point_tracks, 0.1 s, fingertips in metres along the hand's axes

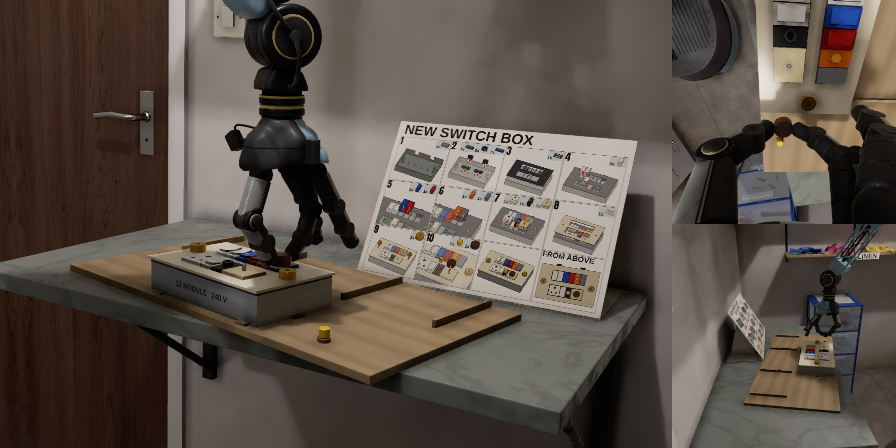R -74 31 1088, -2 98 22, 68 -15 71, 21, tips 0 -24 175, 30 96 175, 0 20 177, -30 107 171. Camera 374, 4 -98 -20
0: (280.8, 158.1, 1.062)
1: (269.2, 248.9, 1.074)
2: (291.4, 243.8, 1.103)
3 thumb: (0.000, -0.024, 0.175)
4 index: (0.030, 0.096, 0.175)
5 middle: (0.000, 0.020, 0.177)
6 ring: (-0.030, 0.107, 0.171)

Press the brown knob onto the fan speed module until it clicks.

0: (261.2, 149.4, 1.094)
1: (253.9, 236.8, 1.111)
2: (268.0, 233.8, 1.130)
3 thumb: (0.000, -0.012, 0.171)
4 index: (0.030, 0.095, 0.176)
5 middle: (0.000, 0.002, 0.170)
6 ring: (-0.030, 0.108, 0.170)
